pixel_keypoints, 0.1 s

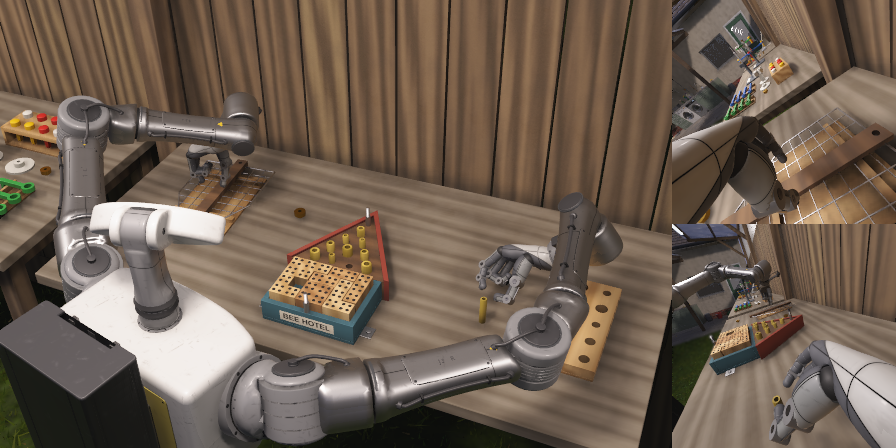R 301 137 1667, -60 80 11, -49 -47 74, 15, tips 16 29 122, 18 73 124, 6 47 79, -11 44 70. L -298 -107 2037, 4 80 60, 95 16 -28, 25, tips 14 -22 134, 17 -79 136, 6 -47 80, -11 -44 71. Base. Camera 1188, -4 -80 -60

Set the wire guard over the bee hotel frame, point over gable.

R694512495661590496652579494t500500500i500500500m500500502r500500502 L369368500385434500367430501t500500501i500500500m500500500r500500500
